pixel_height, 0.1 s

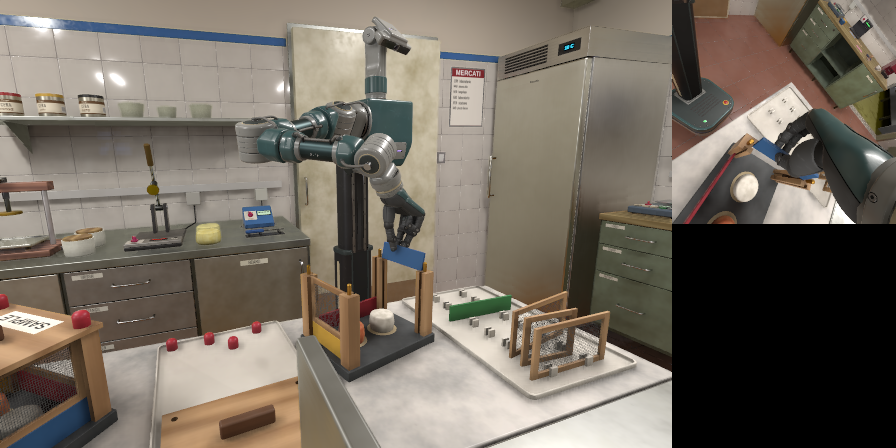R 135 208 788, -10 99 -6, 79 12 60, 1, tips 14 38 124, 23 55 125, 6 54 125, -10 43 56, -22 42 51. Base. Camera 406, 0 19 98, 100 2 0

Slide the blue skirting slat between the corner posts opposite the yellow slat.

R394246194506500491499t500511496i499495498m500494497r500500501l501500500
